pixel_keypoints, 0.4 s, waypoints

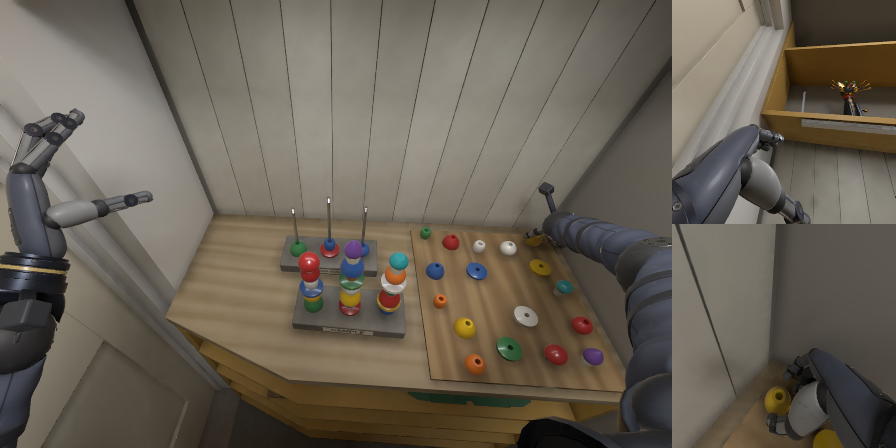R 593 30 889, -8 26 96, 98 -13 12, 34, tips 15 13 124, 15 80 125, 7 43 74, -10 41 66, -21 39 60. L -293 -82 394, 49 -62 62, 48 78 40, 96, tips 15 12 123, 21 -106 124, 4 -106 125, -13 -107 122, -28 -104 102. Camera 728, 0 -68 -73

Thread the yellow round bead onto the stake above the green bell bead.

R729506519690521517704519516t500505500i500493500r500500500l500500500 L167488501307459501238343501
